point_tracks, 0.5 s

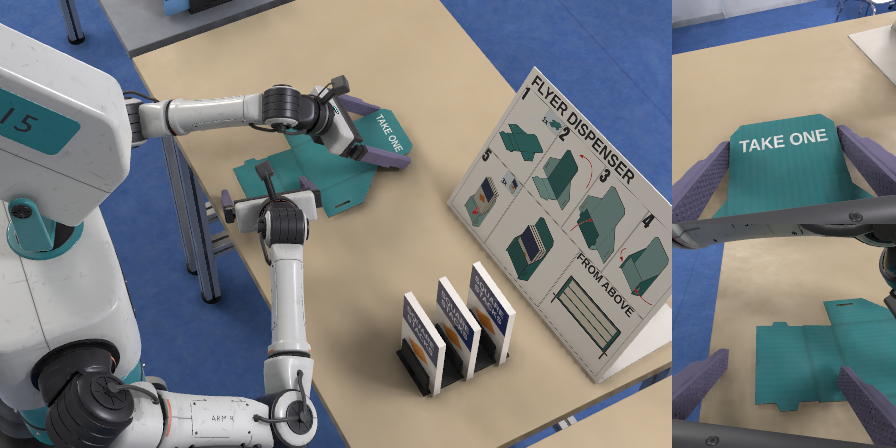R -126 -59 1981, -18 -26 95, 97 -18 14, 128. L 94 -161 2054, 72 14 68, 39 74 -55, 122. Base. Camera 1573, -1 -60 -80
0: (272.7, 206.2, 1.867)
1: (222.6, 197.1, 1.970)
2: (304.9, 182.7, 1.991)
10: (339.7, 122.5, 1.972)
11: (402.7, 162.9, 2.015)
12: (370.7, 109.0, 2.093)
base: (0.000, 0.000, 0.000)

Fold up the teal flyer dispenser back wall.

0: (273.4, 207.7, 1.871)
1: (222.5, 199.0, 1.973)
2: (304.7, 185.9, 1.997)
10: (340.2, 122.4, 1.972)
11: (402.1, 160.9, 2.018)
12: (372.2, 110.6, 2.091)
